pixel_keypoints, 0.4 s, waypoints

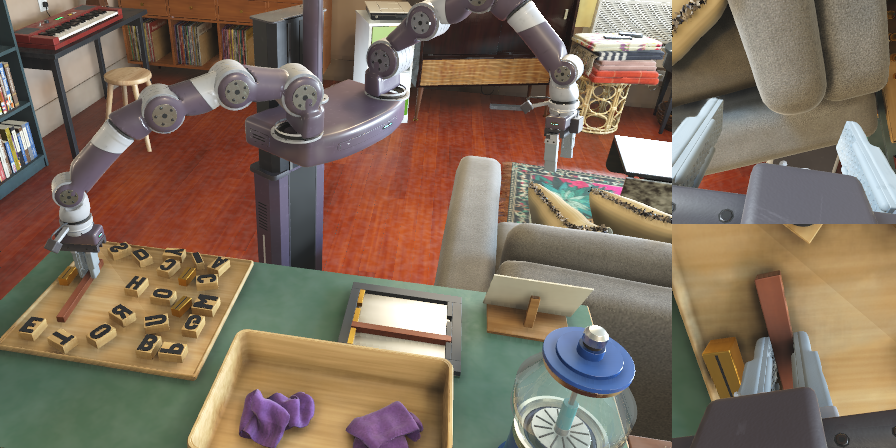R -593 113 1397, -2 84 54, 100 6 -4, 17. L 564 -163 1470, 9 89 45, -64 40 -65, 94. Base. Camera 895, 3 -84 -54

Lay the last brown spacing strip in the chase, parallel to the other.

R244506500249568499260569500 L724334500 B500500500
